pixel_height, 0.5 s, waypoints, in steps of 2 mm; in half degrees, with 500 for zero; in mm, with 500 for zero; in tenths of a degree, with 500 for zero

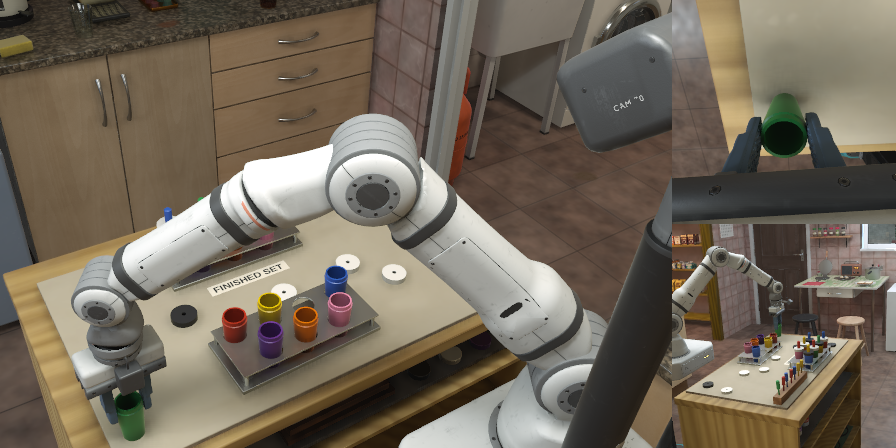R -258 845 662, -1 100 0, 82 0 57, 39. Base. Camera 1815, 3 61 79, 100 -5 0

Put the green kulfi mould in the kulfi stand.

R133384503500500500494 B500500500
